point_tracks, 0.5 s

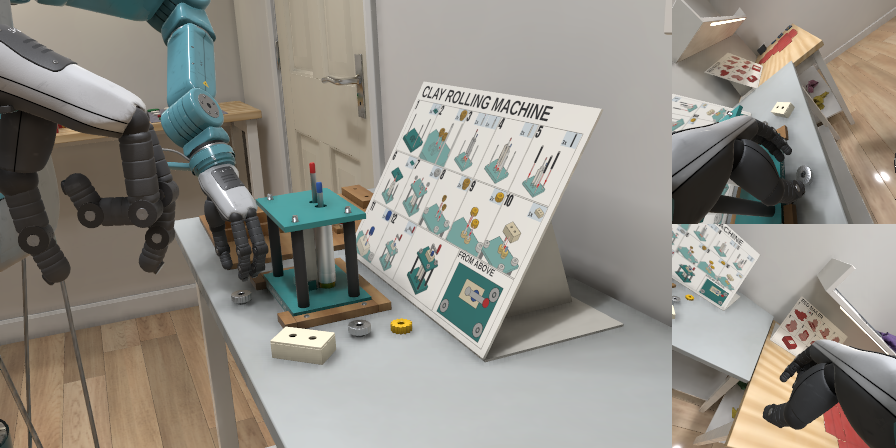R -137 18 420, 8 95 30, 99 -9 4, 24, tips 15 19 125, 15 74 125, 6 43 74. L -138 57 999, 7 95 29, -64 -18 75, 40, tips 15 -20 124, 23 -74 126, 6 -74 125. Base. Camera 393, -8 -95 -29
0: (62.7, 44.6, 0.385)
1: (63.3, 257.7, 0.419)
2: (139.6, 250.4, 0.421)
3: (0.015, 0.019, 0.125)
4: (0.015, 0.074, 0.125)
5: (0.006, 0.043, 0.074)
10: (226.4, 180.2, 0.964)
11: (225.0, 259.0, 1.021)
12: (247.9, 268.6, 0.976)
13: (0.015, -0.020, 0.124)
14: (0.023, -0.074, 0.126)
15: (0.006, -0.074, 0.125)
base: (0.000, 0.000, 0.000)

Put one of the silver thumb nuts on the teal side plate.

0: (63.1, 44.8, 0.385)
1: (63.3, 257.9, 0.419)
2: (140.1, 250.6, 0.421)
5: (0.006, 0.044, 0.074)
10: (229.7, 208.8, 0.976)
11: (228.2, 285.1, 1.033)
12: (250.9, 295.7, 0.988)
14: (0.023, -0.075, 0.126)
